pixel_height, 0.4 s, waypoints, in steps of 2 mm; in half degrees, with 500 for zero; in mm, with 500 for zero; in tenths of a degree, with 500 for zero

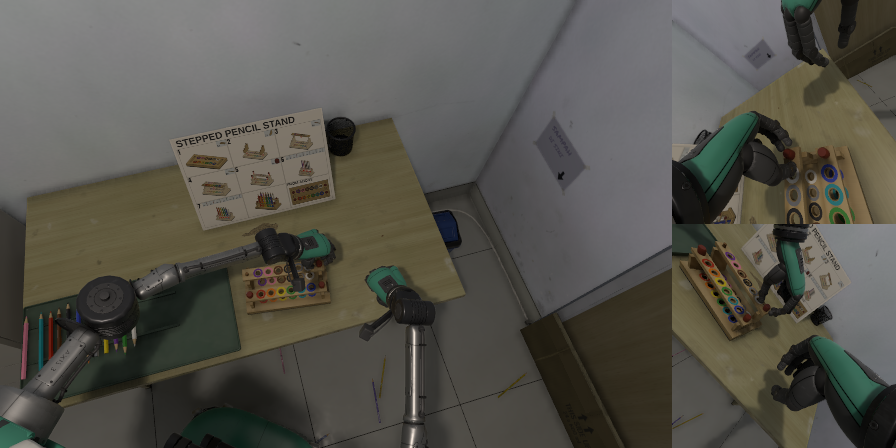R 114 1036 315, 10 99 7, -50 -1 87, 24, tips 15 27 124, 21 66 125, 4 66 126, -13 67 122, -28 69 110. L -39 1071 410, 0 100 1, -88 0 -47, 23, tips 15 -27 125, 24 -65 125, 6 -65 125, -10 -40 66, -22 -39 60. Base. Camera 1937, 1 90 44, 100 -1 0

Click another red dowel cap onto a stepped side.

R379293449500499500501t500500500i500500500r500499500l500500500 L318262432500499501492t500493499i500502500m500504500r500500500l501500499 B500500500
